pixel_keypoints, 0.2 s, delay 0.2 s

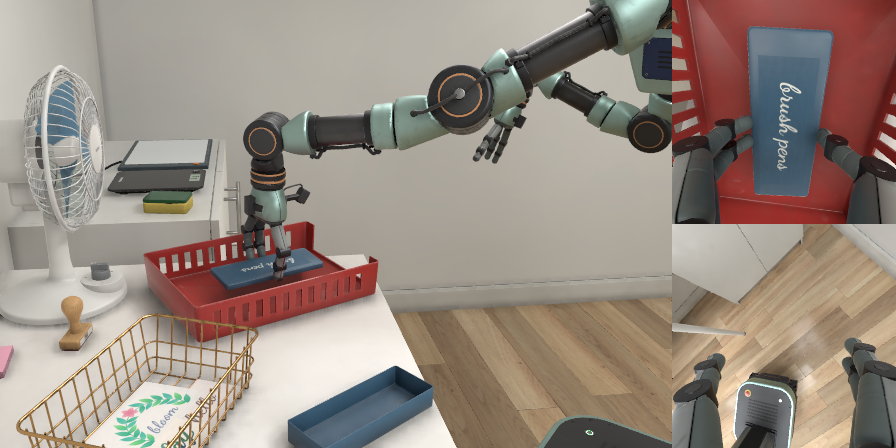R 387 -176 1706, -42 86 30, 46 -8 88, 126, tips 0 -75 146, 12 74 147, -12 74 147. L -124 69 1182, -6 92 40, 54 36 -76, 68, tips 0 44 145, 12 -41 146, -12 -41 146. Camera 515, 1 -94 -33

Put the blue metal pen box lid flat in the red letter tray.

R669353506639414506653414506 L432488508441592513422566503t500474495i500522497m500522497
